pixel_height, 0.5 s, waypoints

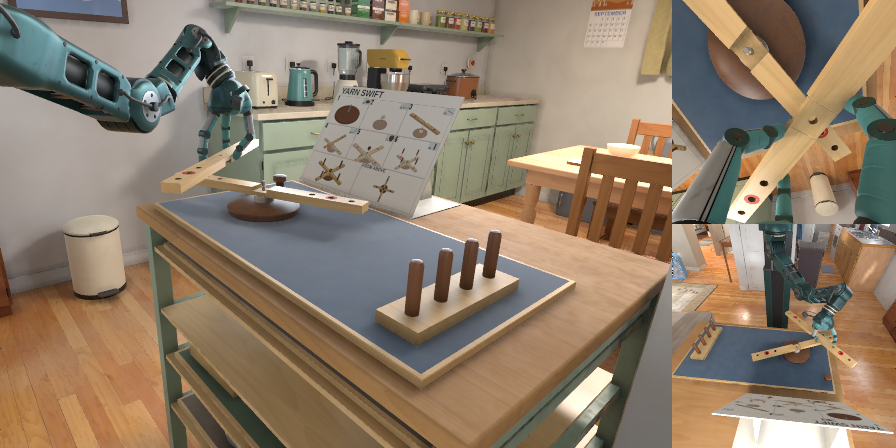R -228 208 1033, 3 100 0, -99 3 12, 94, tips 0 -6 150, 69 40 151, -69 40 151. Base. Camera 332, 1 34 94, 100 -4 0

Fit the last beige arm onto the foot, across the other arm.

R268163110500535500485t500522485i485491504m514491504 B500500500
